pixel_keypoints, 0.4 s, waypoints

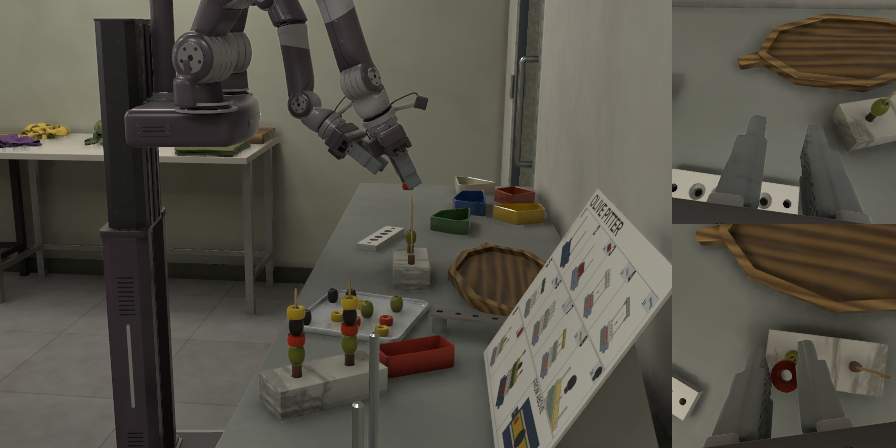R 150 -89 1608, 46 83 32, 23 23 -95, 22. L 94 -132 1794, 75 64 -20, -42 22 -88, 28. Base. Camera 1347, 0 -97 -24

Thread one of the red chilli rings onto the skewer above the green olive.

R550369503574443502579448505 L501362500 B500500500
